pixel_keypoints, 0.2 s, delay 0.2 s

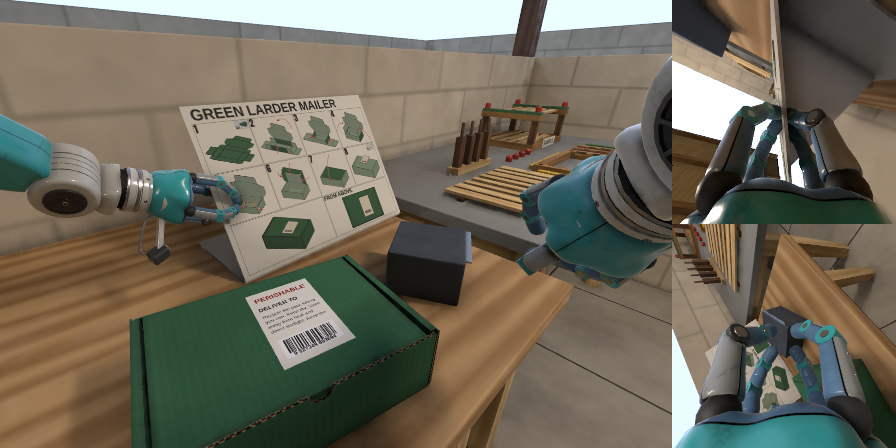R 207 17 308, 21 27 94, -81 59 1, 25, tips 0 -19 123, 19 0 123, 0 19 123, -19 0 123. L -174 -32 544, 72 9 68, -47 79 39, 3, tips 0 6 123, 10 0 122, 0 -10 122, -7 0 123. Base. Head 7 25. Camera 1077, 0 -91 -42

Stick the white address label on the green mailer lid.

R800460499738503499695548500t500500500i501500500m500500500r501500499 L289464446375488451379474453t499487492i486500492m497513493r514500491 E500501
